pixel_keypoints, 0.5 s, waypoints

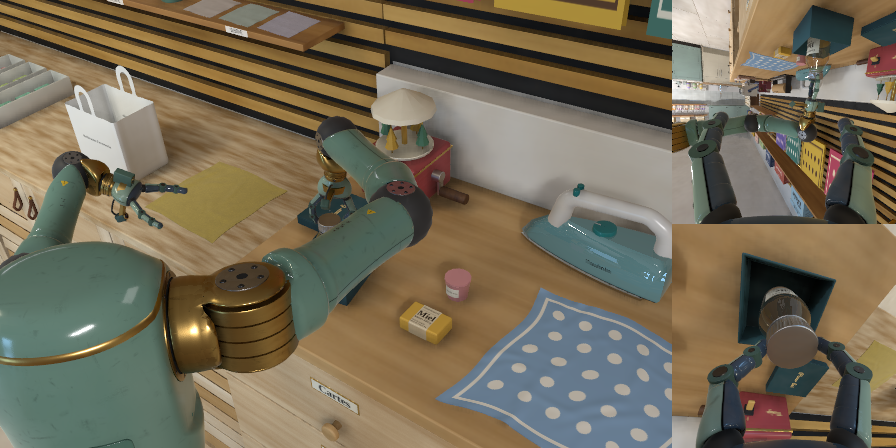R -5 -4 1261, -4 77 64, -98 -16 13, 33, tips 0 -16 96, 0 28 96. L -274 -28 1207, 94 34 -2, 24 -60 77, 83, tips 0 50 96, 0 -49 96. Camera 877, -8 -80 -59

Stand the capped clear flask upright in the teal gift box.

R499409500522501498470489502t500477500i500520499 L268436500t500500500i500501500
